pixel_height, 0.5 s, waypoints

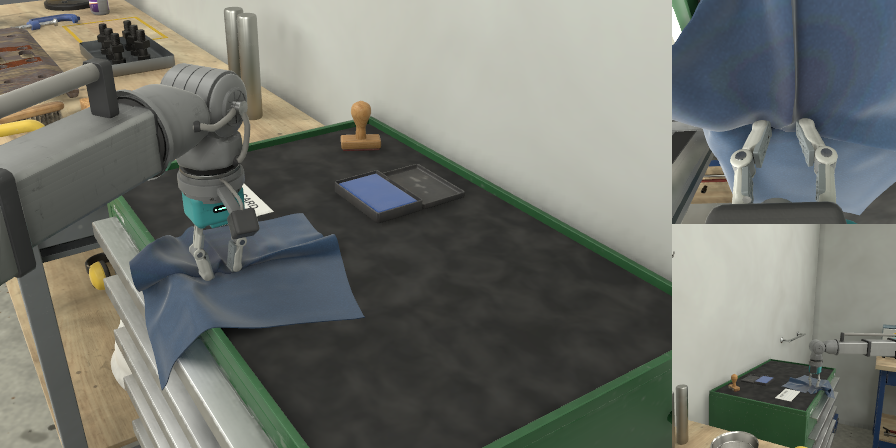R -135 436 683, 0 100 1, 86 0 52, 27. Camera 448, 0 49 87, 100 1 0

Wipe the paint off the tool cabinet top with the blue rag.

R226261012499501500499
